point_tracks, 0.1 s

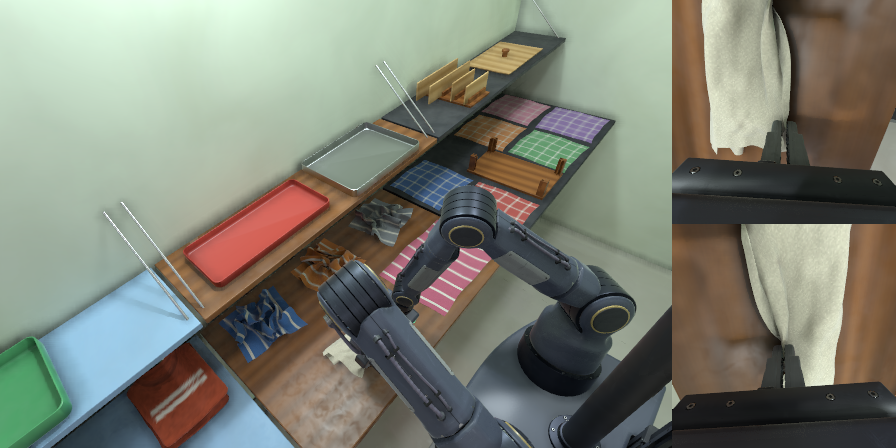R 162 295 1112, -8 60 80, -72 -59 37, 2. L 82 380 1033, -8 59 80, 72 59 -37, 6. Base. Camera 1013, -10 -72 -69
0: (398.0, 304.8, 1.016)
1: (392.4, 324.5, 1.107)
2: (386.6, 319.3, 1.116)
10: (371.8, 345.9, 0.937)
11: (368.3, 363.6, 1.028)
12: (361.4, 356.8, 1.038)
base: (0.000, 0.000, 0.000)

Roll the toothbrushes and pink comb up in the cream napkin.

0: (398.8, 305.3, 1.015)
1: (395.3, 326.9, 1.104)
2: (385.1, 317.9, 1.118)
10: (372.4, 346.4, 0.936)
11: (371.1, 366.2, 1.025)
12: (359.8, 355.2, 1.040)
